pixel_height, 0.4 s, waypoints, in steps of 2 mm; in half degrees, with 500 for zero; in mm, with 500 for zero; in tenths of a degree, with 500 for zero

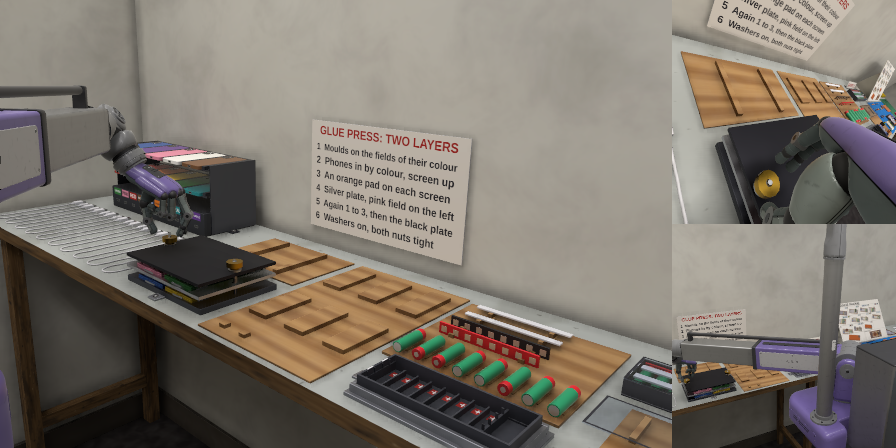R -329 344 1189, 0 100 0, 99 0 -15, 43, tips 14 19 122, 24 77 123, 6 77 123, -9 31 75, -17 31 65. Base. Camera 1237, 1 27 96, 100 -2 0

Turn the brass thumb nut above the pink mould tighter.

R141204477499500500517t501491500i500508500m500508500r500501503l500501505 B500500500
